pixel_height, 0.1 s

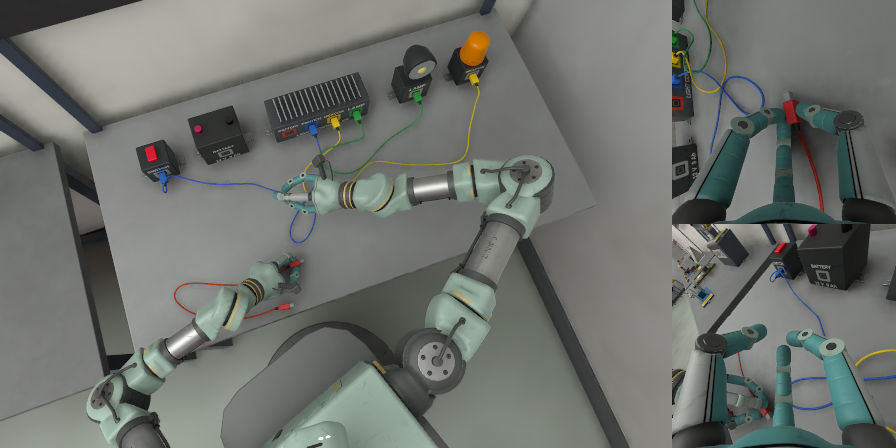R -100 989 331, -89 44 16, 46 80 38, 20, tips 0 -31 147, 10 6 146, -10 5 146. L -97 1107 191, 46 71 54, 53 26 -80, 11, tips 0 25 147, 7 -4 147, -7 -4 148. Base. Camera 1129, 2 97 25, 100 -2 0

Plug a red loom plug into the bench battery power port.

R285193140500500500501i500500500m500500500 L289261022500500500489t500490496i488506492m512508492 B500500500
